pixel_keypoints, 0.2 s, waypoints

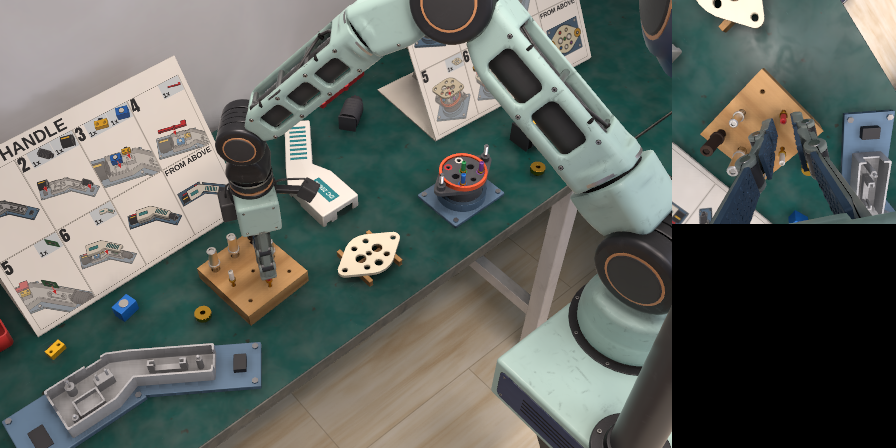R -112 59 1297, 4 65 76, 25 73 -63, 21. Base. Camera 1116, -4 -65 -76

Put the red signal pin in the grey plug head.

R422494514429552513433580513 B500500500
